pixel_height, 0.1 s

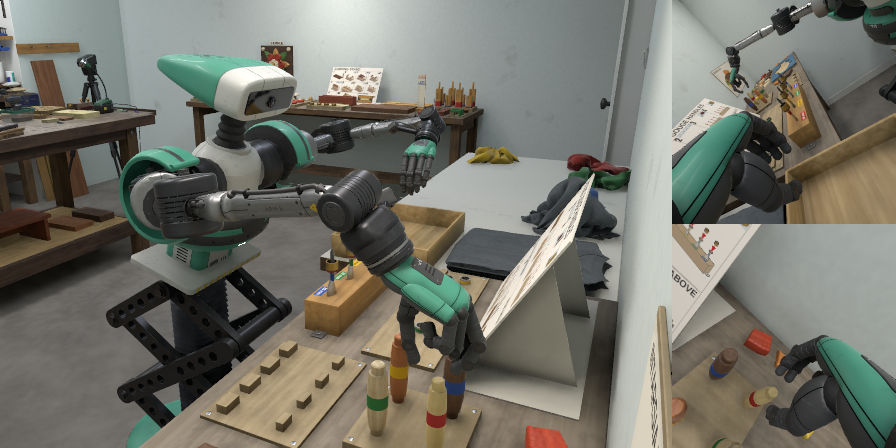R 120 376 612, 0 100 1, 96 0 -29, 37, tips 14 21 125, 23 73 126, 7 72 126, -10 41 66, -22 39 60. L 182 375 1399, -13 94 -32, 35 34 87, 34, tips 15 -22 125, 21 -71 125, 4 -71 126, -12 -72 122, -27 -74 109. Base. Camera 524, 0 32 95, 100 0 0

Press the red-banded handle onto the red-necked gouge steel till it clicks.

R437359146499501500501t500500500i500500500m500500500r500500499l500500500 L408188149500500500499t500500500i500500500m500500500l500500500
